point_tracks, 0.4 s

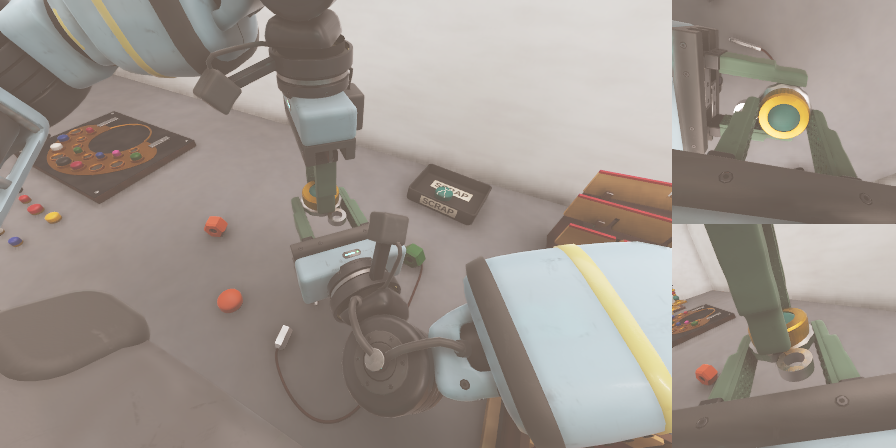R -20 -27 364, -33 -69 65, 94 -25 22, 50. L -20 -44 341, 1 68 73, -28 -70 66, 45. Base. Head 28 47. Camera 1150, 0 -68 -73
0: (354.8, 276.9, 0.286)
1: (293.5, 208.6, 0.356)
2: (344.8, 196.1, 0.371)
10: (312.5, 84.6, 0.253)
11: (312.8, 171.7, 0.362)
12: (326.0, 204.8, 0.320)
base: (0.000, 0.000, 0.000)
head: (0.486, 0.819)

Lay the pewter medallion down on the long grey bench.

0: (357.2, 275.6, 0.285)
1: (278.9, 212.1, 0.349)
2: (356.4, 191.7, 0.375)
10: (312.4, 83.5, 0.252)
11: (314.8, 174.8, 0.356)
12: (323.6, 199.6, 0.324)
